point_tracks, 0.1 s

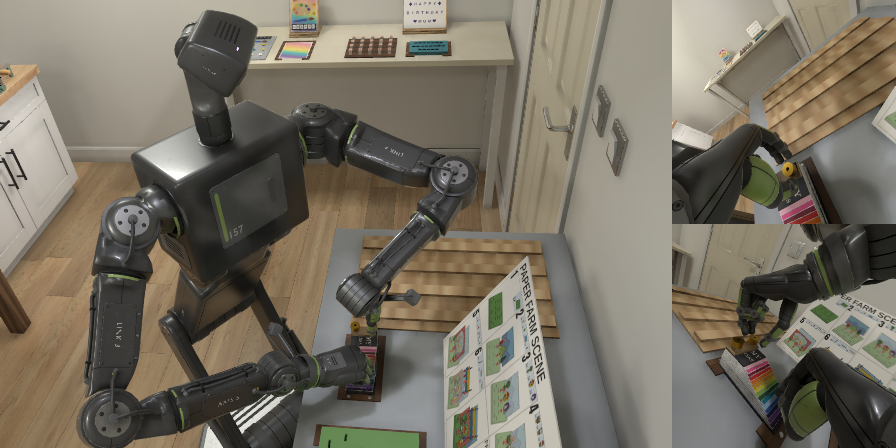R 44 309 1251, 34 51 79, 86 -51 -4, 0, tips 21 44 80, 17 48 125, 6 44 74, -10 40 66, -22 38 60. L 80 218 1309, 9 78 62, -7 62 -78, 27, tips 15 -26 124, 24 -68 125, 6 -69 125, -10 -41 60, -22 -41 54. Base. Camera 1069, -7 -78 -63
0: (336.6, 351.3, 1.157)
1: (352.1, 373.4, 1.251)
2: (360.3, 368.7, 1.251)
3: (0.021, 0.044, 0.080)
4: (0.017, 0.048, 0.125)
5: (0.006, 0.044, 0.074)
6: (-0.010, 0.040, 0.066)
7: (-0.022, 0.038, 0.060)
10: (368.7, 283.4, 1.234)
11: (371.2, 331.1, 1.290)
12: (371.7, 314.9, 1.327)
13: (0.015, -0.026, 0.124)
14: (0.024, -0.068, 0.125)
15: (0.006, -0.069, 0.125)
16: (-0.010, -0.041, 0.060)
17: (-0.022, -0.041, 0.054)
base: (0.000, 0.000, 0.000)

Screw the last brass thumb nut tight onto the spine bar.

0: (336.7, 351.2, 1.157)
1: (352.1, 373.4, 1.252)
2: (360.4, 368.7, 1.251)
6: (-0.010, 0.040, 0.067)
10: (369.2, 280.9, 1.231)
11: (376.2, 327.7, 1.289)
12: (367.0, 313.5, 1.323)
14: (0.024, -0.067, 0.125)
15: (0.006, -0.067, 0.125)
16: (-0.010, -0.041, 0.062)
17: (-0.021, -0.039, 0.058)
